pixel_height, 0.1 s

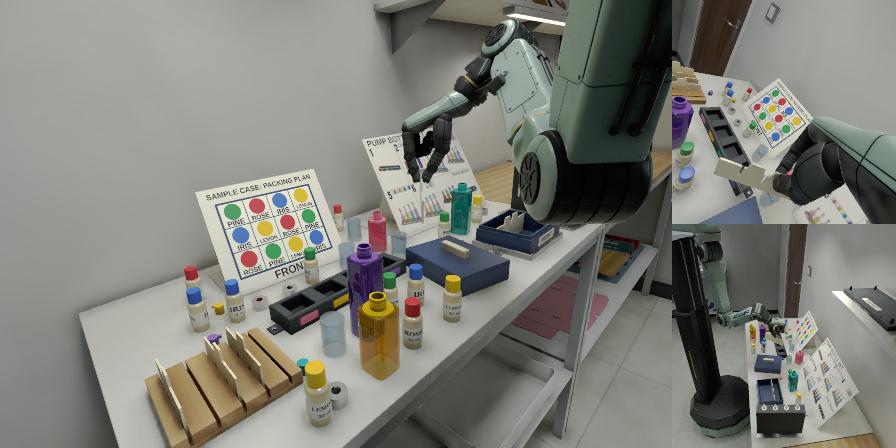R 163 156 716, -9 100 4, -92 -10 37, 0, tips 20 47 148, 23 64 150, 8 54 75, -14 52 67. Base. Camera 378, -2 33 94, 100 7 0

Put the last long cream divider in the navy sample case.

R442172215501511498500t501509497i501490497m500500500r500500500 B500500500
